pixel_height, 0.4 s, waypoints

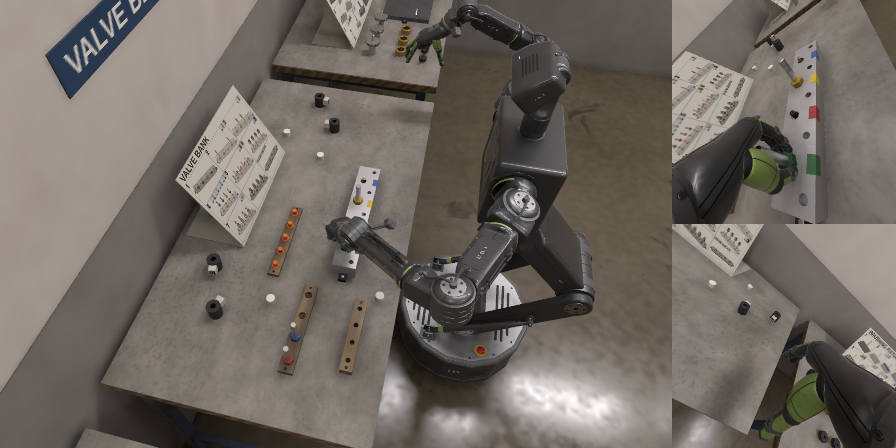R 305 994 1475, 1 100 0, -97 1 24, 96, tips 15 -12 123, 23 106 124, 6 106 125, -10 40 66, -21 39 60. L 22 1146 798, -1 100 -2, 31 -1 -95, 18, tips 18 -31 124, 24 -64 125, 6 -65 125, -10 -43 56, -22 -42 51. Base. Camera 1212, 0 80 61, 100 1 0

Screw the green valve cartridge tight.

R424060219500500500500t500500500i499500500m499500500r500500500l500500500 L344244066500588499485t494479491i499508498m500510496r499499500l501501500 B500500500
